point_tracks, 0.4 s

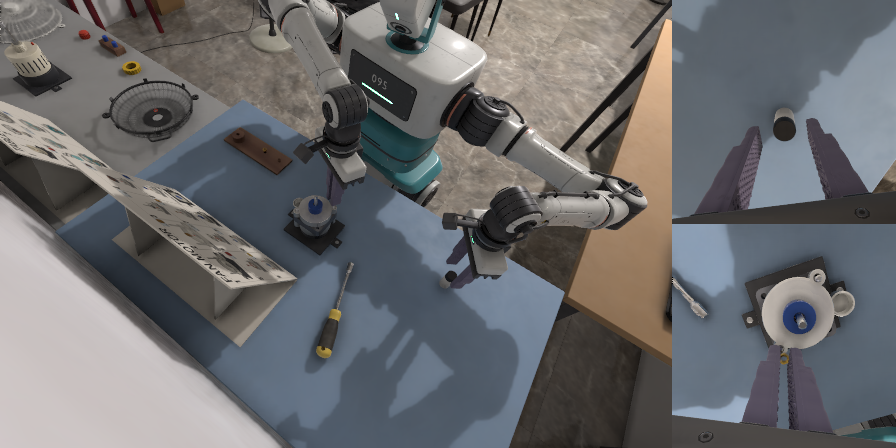R -5 -62 782, -8 51 86, -46 -78 43, 9. L 271 109 768, -8 52 85, 2 -86 52, 47. Base. Camera 1715, 8 -52 -85
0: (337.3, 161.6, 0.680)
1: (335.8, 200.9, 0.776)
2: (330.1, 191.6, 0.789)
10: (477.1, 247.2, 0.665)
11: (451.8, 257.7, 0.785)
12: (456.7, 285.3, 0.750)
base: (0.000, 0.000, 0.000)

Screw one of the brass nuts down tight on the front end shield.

0: (337.9, 163.9, 0.682)
1: (335.5, 201.7, 0.779)
2: (331.5, 195.1, 0.788)
10: (477.1, 247.0, 0.665)
11: (451.7, 257.6, 0.785)
12: (456.6, 285.1, 0.750)
